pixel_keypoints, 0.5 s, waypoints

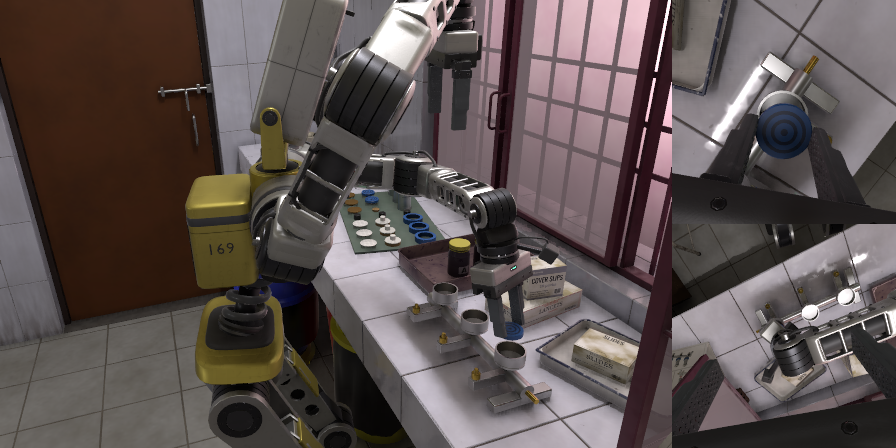R 169 -170 834, 4 92 40, -12 -39 91, 110. L 302 174 950, 20 96 21, -76 29 -59, 44. Base. Camera 1506, -4 -92 -40

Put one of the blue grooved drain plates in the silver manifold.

R612210500 L663570506662675508681655504 B500500500
